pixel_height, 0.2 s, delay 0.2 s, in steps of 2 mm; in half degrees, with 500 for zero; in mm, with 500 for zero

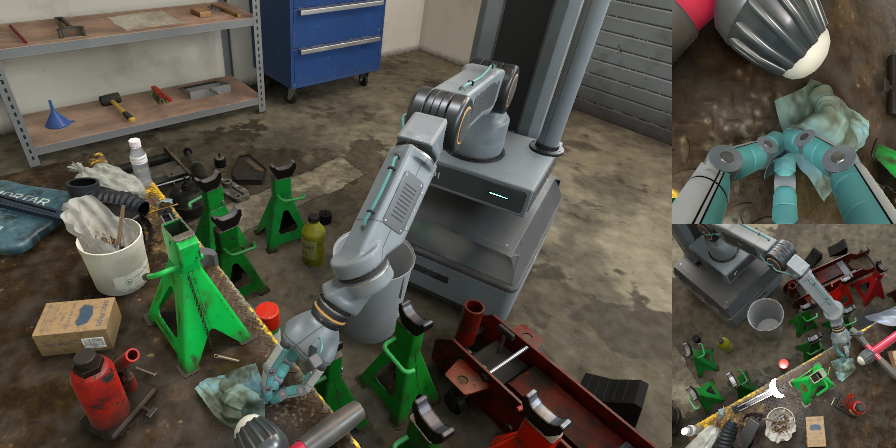R -77 672 439, -54 75 -38, -74 -21 64, 0, tips 0 -6 148, 7 2 149, -8 5 149. Camera 980, 2 60 80, 100 -4 0

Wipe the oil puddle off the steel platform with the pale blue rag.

R275386154501500498501t500511494i485493491m516489490
